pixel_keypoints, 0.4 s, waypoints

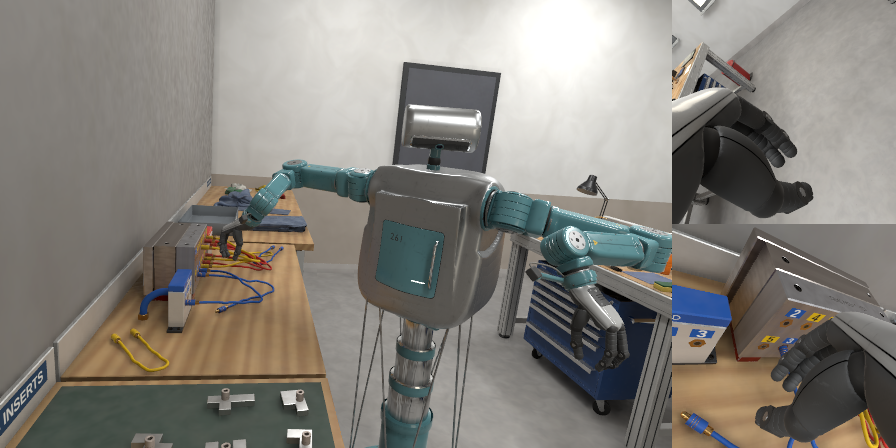R -347 102 1449, -14 98 16, -83 -20 52, 27, tips 15 26 125, 21 68 125, 4 68 125. L 491 259 851, -8 97 21, -50 -23 84, 28, tips 15 -26 125, 21 -68 126, 4 -68 125. Base. Camera 633, 8 -97 -22

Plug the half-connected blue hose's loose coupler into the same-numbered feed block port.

R393557515394612514384606514t500500500i500500500m500500500 L765612500741691497762706503t500500500i500500500m500500500 B500500500
